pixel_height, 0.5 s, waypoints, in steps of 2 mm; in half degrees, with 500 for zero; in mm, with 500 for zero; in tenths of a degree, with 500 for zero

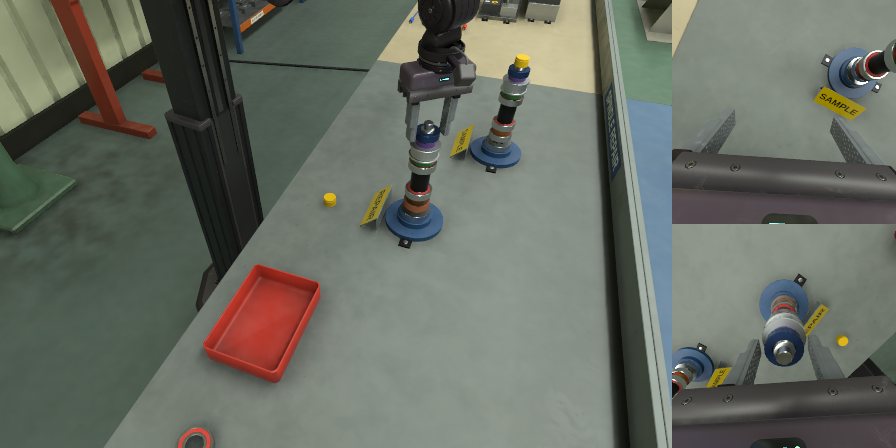R 155 433 658, 0 100 0, -95 0 -30, 54. L 274 456 1054, 34 94 1, 2 0 -100, 110. Base. Camera 1477, -1 71 70, 100 1 0

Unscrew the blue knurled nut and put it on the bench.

R427130522500623500500 L451045510500500500500 B500500500
